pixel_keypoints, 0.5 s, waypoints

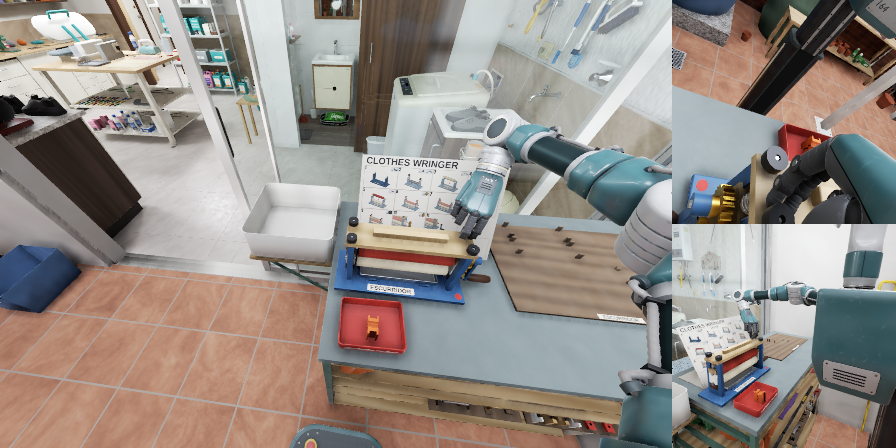R 325 14 572, 0 69 72, -53 61 -58, 18, tips 15 30 124, 24 62 126, 7 64 126, -10 40 64, -21 39 57. Base. Camera 623, 0 -69 -72

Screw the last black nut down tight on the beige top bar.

R656448496636507478627506518t501513496i499493498m500491496r500500495l500501496 B500500500
